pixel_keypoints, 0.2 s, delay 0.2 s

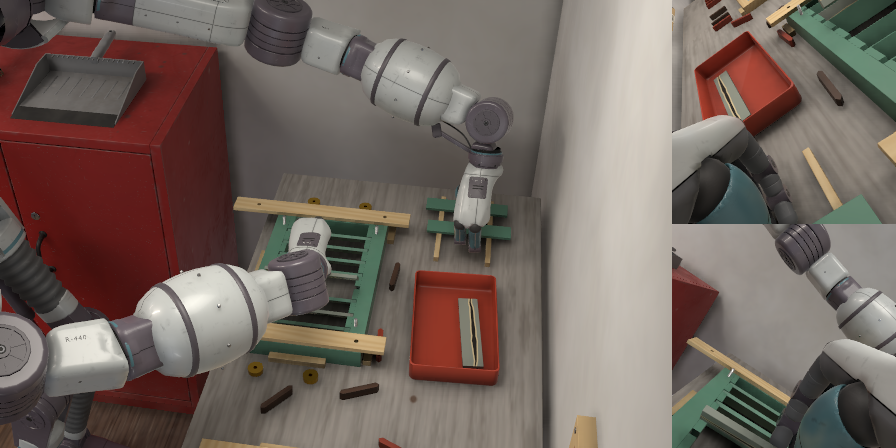R -43 72 1614, 8 41 91, 15 -91 39, 1, tips 22 33 155, 28 53 145, 8 55 143. L 257 30 1789, 4 62 79, 15 -78 60, 37, tips 17 6 153, 29 -50 140, 7 -53 138. Base. Camera 1167, -1 -78 -63

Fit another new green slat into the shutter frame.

R468518500475563501475551500t501508499i500496498m499497498 L631469506627507506625544504t500500500i500500500m500500500 B500500500
